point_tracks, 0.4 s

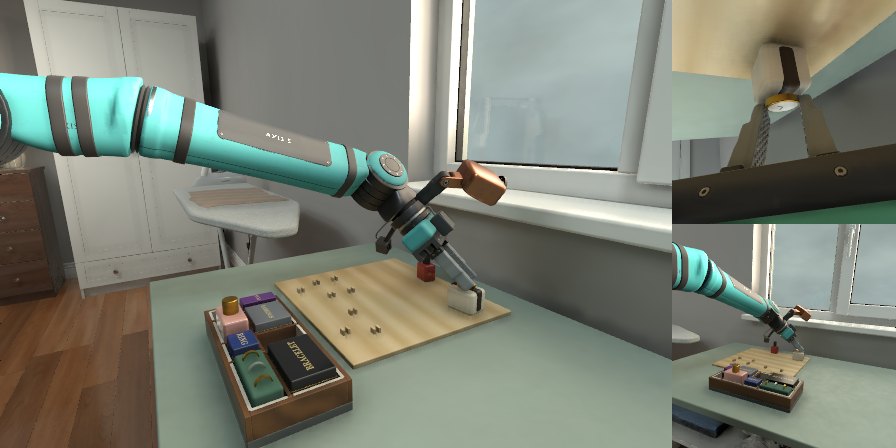R 219 91 615, 66 74 -12, 40 -21 89, 29. Camera 297, -3 -97 -23
0: (416.5, 223.8, 0.629)
1: (464.0, 282.2, 0.593)
2: (466.4, 272.1, 0.637)

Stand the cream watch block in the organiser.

0: (412.5, 214.4, 0.618)
1: (461.4, 271.7, 0.589)
2: (462.5, 263.8, 0.625)
